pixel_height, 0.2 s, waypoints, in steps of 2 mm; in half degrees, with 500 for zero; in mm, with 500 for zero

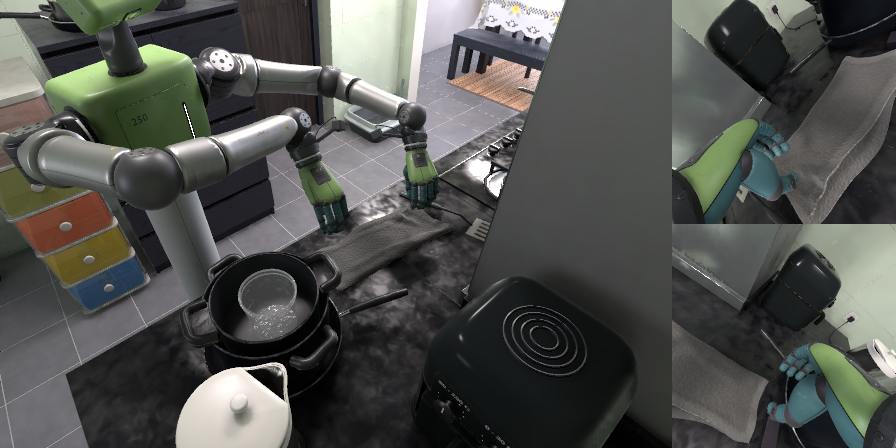R -27 611 664, 0 100 0, 57 0 -82, 50, tips 15 15 124, 21 79 126, 4 79 125, -13 80 122, -28 82 109. L 191 705 833, 1 100 -1, -18 1 98, 34, tips 15 -22 124, 21 -72 125, 4 -72 125, -13 -72 121, -27 -74 109. Camera 1659, -2 69 72, 100 3 0

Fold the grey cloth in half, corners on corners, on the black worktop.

R331217524500500500501t500500500i500500500m500500500r500500500l500500500 L412198474500504500501t500500500i500500500m500500500r500500500l500500500
